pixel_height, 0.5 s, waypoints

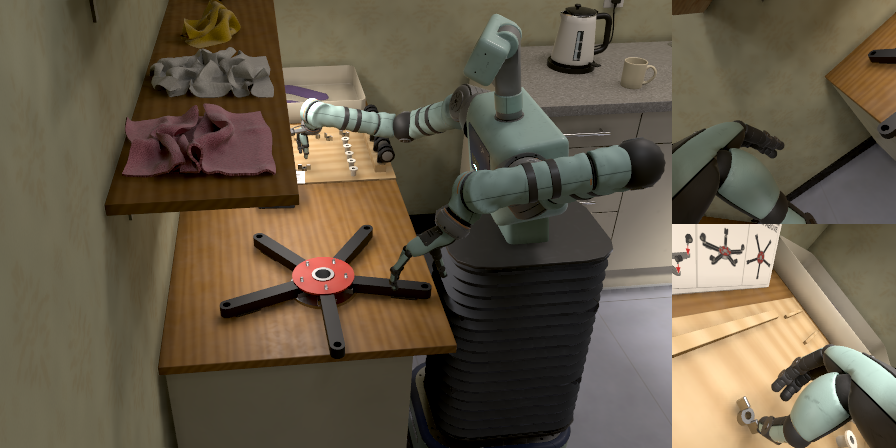R -103 1050 2085, 0 100 0, -29 0 96, 26, tips 13 20 104, 20 58 106, 6 59 105. L 155 811 1092, 0 100 0, 96 0 28, 81, tips 13 10 103, 18 -89 104, 3 -90 105. Base. Camera 1123, 0 54 84, 100 0 0

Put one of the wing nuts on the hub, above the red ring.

R303166019501500500501t501500500i500500500m500500500 L418277311t500500500i500500500m500500500 B500500500
